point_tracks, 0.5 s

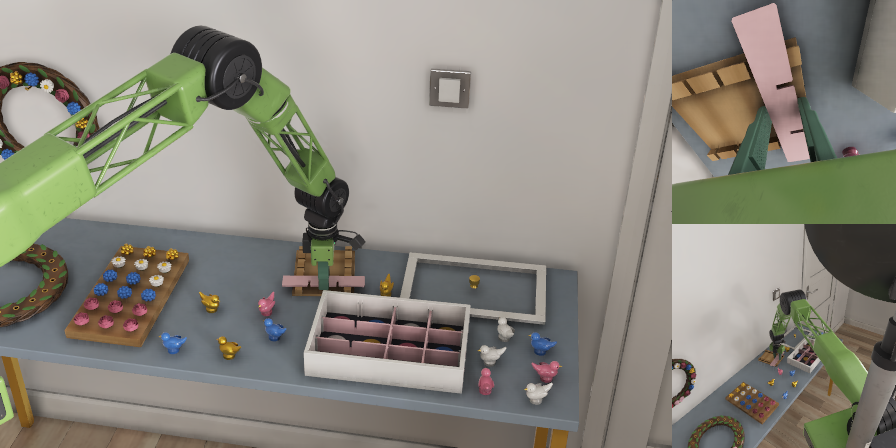R -27 134 2166, 1 83 56, -3 56 -83, 35. Base. Camera 1339, -2 -83 -56
0: (322.1, 238.4, 2.099)
1: (323.8, 274.5, 2.189)
2: (322.7, 289.2, 2.143)
base: (0.000, 0.000, 0.000)

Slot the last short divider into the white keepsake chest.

0: (321.7, 231.3, 2.088)
1: (323.4, 269.2, 2.173)
2: (322.6, 281.0, 2.137)
